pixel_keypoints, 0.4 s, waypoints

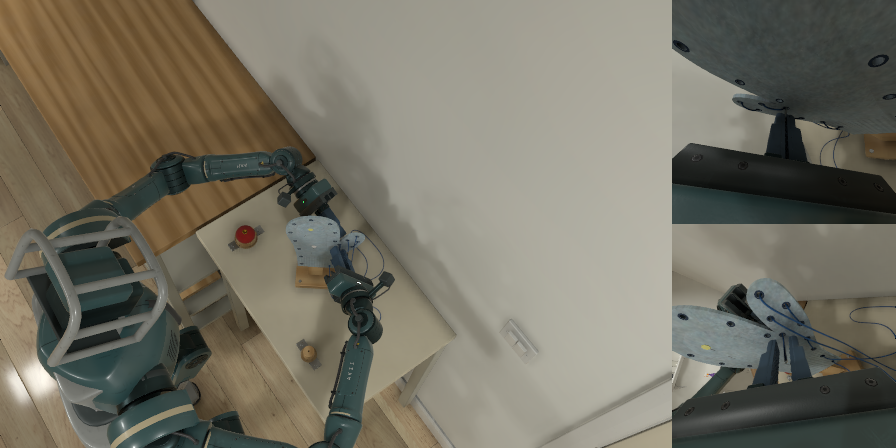R 7 68 1665, -26 -71 65, 69 34 64, 15. L 7 21 1687, 59 81 -3, -45 36 82, 1. Base. Camera 1754, 3 -42 -91

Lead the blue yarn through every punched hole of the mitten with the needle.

R518604500500542503506546497 L472450500501513499503511502 B500500500
